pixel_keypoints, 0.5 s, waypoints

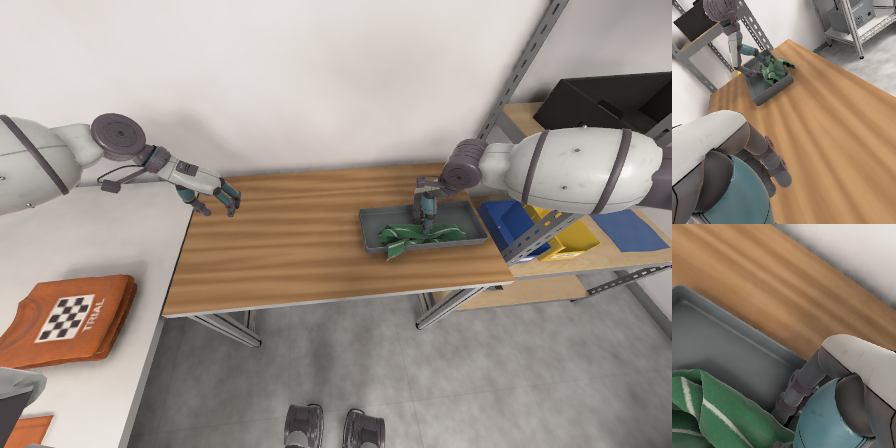R 268 2 732, 3 87 50, -6 -50 87, 18, tips 21 32 154, 30 71 155, 5 71 156. L -329 -38 657, 0 57 82, -100 6 -4, 45, tips 21 -25 153, 30 -90 154, 6 -90 154. Camera 1433, 0 -57 -82

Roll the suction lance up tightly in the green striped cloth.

R591446500586502509583497491t503533489i498481492m502488495 L361432500368479500395477500t500500500i500499500m500500500
